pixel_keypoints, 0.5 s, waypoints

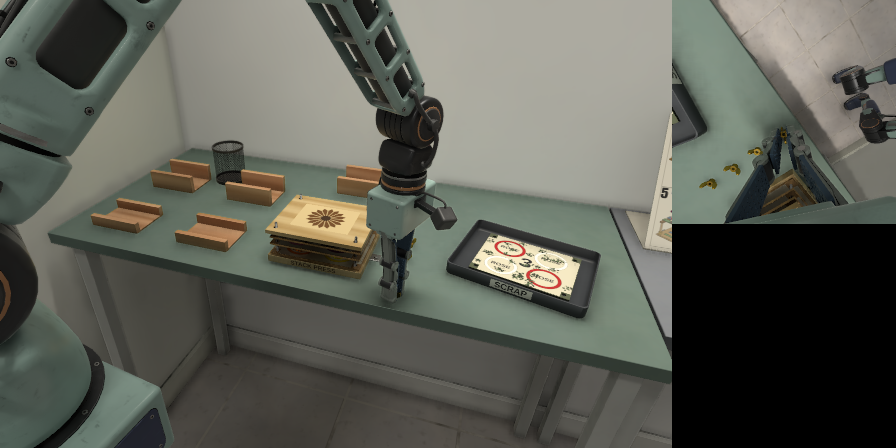R 94 102 728, -1 86 51, -63 39 -68, 11. Base. Camera 478, 1 -86 -51

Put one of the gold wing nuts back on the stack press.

R562499499560589494553598505 B500500500
